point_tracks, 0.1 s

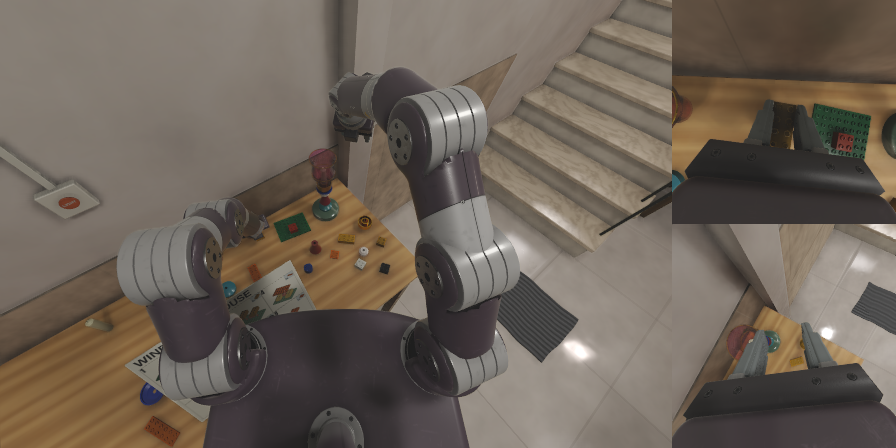R 60 -252 738, 15 0 99, 97 21 -15, 48. L -301 11 978, -23 3 97, 89 -40 23, 30. Base. Camera 913, 0 -53 -85
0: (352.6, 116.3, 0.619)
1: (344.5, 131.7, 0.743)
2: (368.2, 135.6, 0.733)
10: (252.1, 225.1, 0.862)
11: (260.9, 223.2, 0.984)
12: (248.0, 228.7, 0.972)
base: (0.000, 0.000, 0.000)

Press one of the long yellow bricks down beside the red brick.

0: (352.6, 116.3, 0.620)
1: (344.5, 131.6, 0.744)
2: (368.2, 135.5, 0.734)
10: (263.6, 217.9, 0.871)
11: (272.0, 218.4, 0.993)
12: (262.5, 222.6, 0.987)
